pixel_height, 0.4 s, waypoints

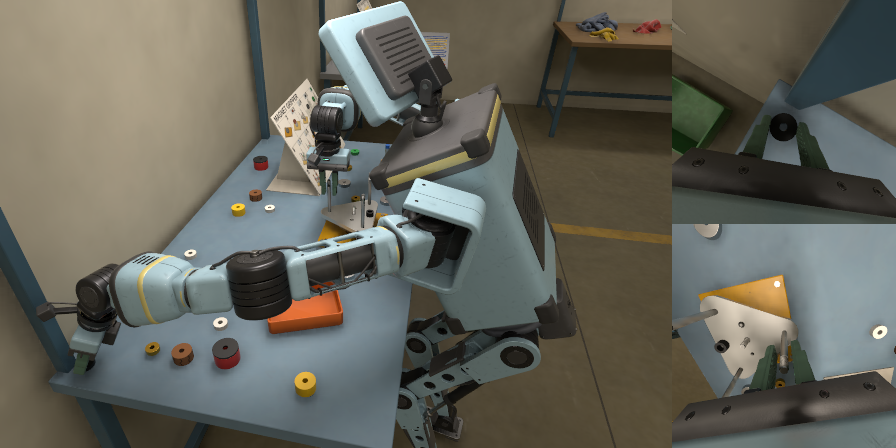R -27 641 1130, 1 100 0, -98 1 19, 21. L -521 739 617, -45 89 -4, -9 0 100, 36. Base. Camera 774, -1 56 83, 100 1 0

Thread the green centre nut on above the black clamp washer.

R332164190501491501535 L090333086500480500490 B500500500
